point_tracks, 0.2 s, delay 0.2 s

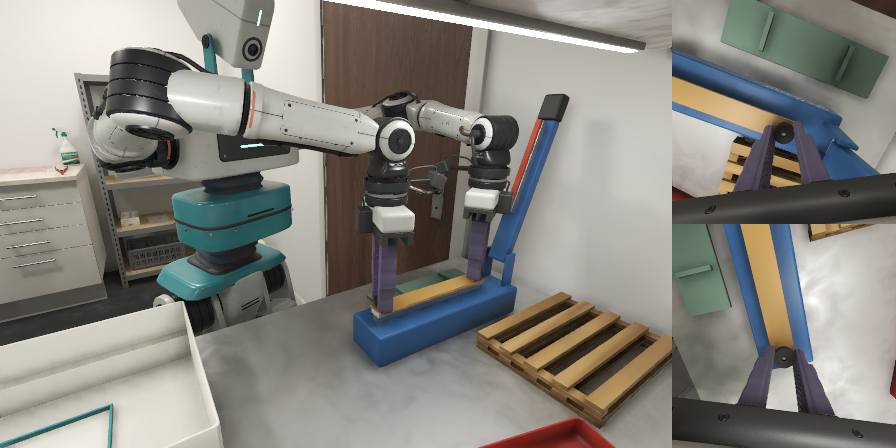R 77 124 564, 1 95 31, 14 30 -94, 26. L 275 89 665, 1 95 31, 53 -27 81, 26. Base. Camera 398, -1 -95 -31
0: (383.8, 229.5, 0.527)
1: (377.8, 290.5, 0.586)
2: (385.1, 304.6, 0.543)
10: (482.4, 209.7, 0.627)
11: (476.8, 264.0, 0.683)
12: (472.2, 272.8, 0.646)
base: (0.000, 0.000, 0.000)

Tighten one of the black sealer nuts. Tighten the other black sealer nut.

0: (383.7, 229.4, 0.527)
1: (367.9, 290.6, 0.585)
2: (395.9, 304.4, 0.543)
10: (482.4, 209.2, 0.627)
11: (468.2, 261.4, 0.693)
12: (481.7, 274.9, 0.636)
